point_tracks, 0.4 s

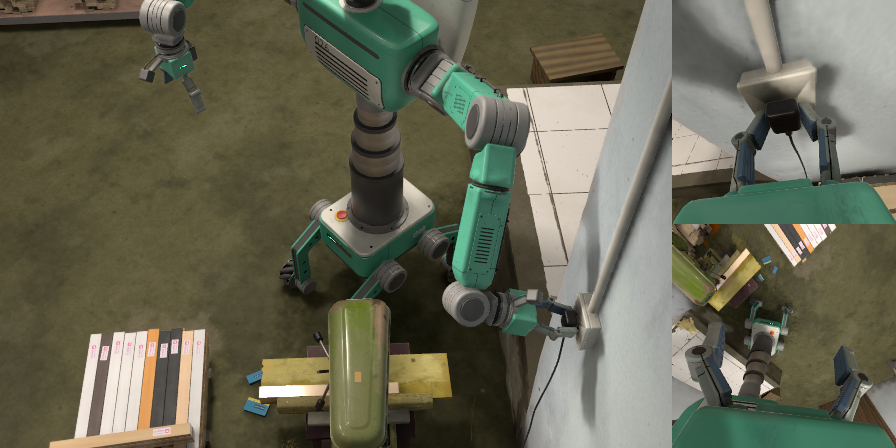R -343 -289 1798, 5 63 78, -63 -58 51, 116. L 452 190 1555, 96 19 23, 1 77 -64, 36. Base. Camera 2330, -5 -63 -77
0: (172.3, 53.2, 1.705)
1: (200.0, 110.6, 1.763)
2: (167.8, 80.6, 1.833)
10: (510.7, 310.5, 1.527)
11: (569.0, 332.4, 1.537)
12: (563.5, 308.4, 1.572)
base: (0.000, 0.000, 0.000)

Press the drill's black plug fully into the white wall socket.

0: (173.2, 52.7, 1.704)
1: (200.8, 110.1, 1.763)
2: (168.6, 80.1, 1.832)
10: (521.4, 310.5, 1.529)
11: (579.6, 329.7, 1.540)
12: (574.8, 309.9, 1.569)
